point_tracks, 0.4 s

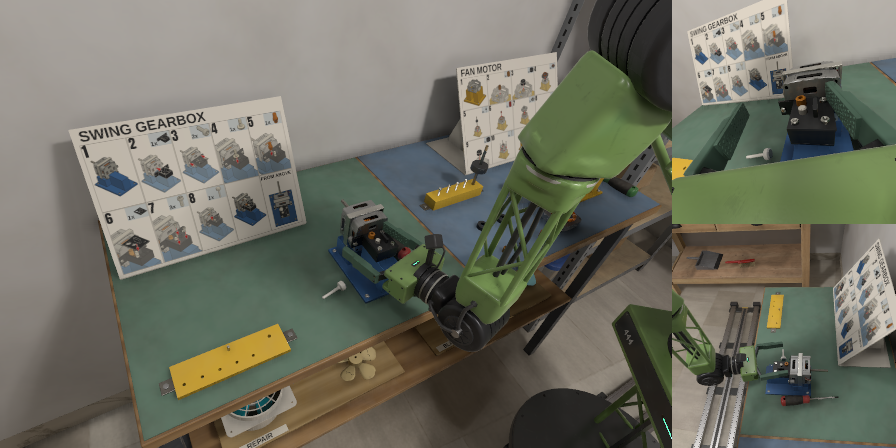R 66 34 813, -67 -50 55, 74 -42 53, 104. Base. Camera 680, 8 -74 -67
0: (415.6, 273.9, 0.747)
1: (345.8, 254.3, 0.780)
2: (389.2, 226.6, 0.845)
base: (0.000, 0.000, 0.000)

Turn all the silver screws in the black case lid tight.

0: (384.7, 275.4, 0.723)
1: (327.7, 243.9, 0.794)
2: (384.5, 231.3, 0.834)
